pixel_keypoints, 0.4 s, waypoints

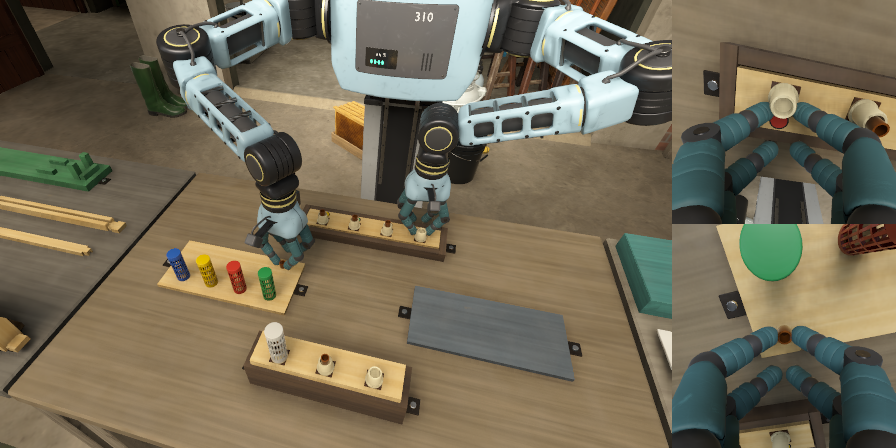R -94 60 739, 1 72 69, -89 -31 34, 9, tips 19 -12 131, 19 13 131, -19 9 130, -19 -9 130. L 176 -2 801, 1 72 69, -100 -4 6, 13, tips 19 14 131, 19 -16 131, -19 -13 130, -19 13 130. Base. Camera 598, -1 -72 -69

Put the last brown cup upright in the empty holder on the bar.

R451462488462536491453532487t500502499i500497499m500500500r500500500 L594416482569487484599489483t500515500i500487500m500485501r500514501 B500500500
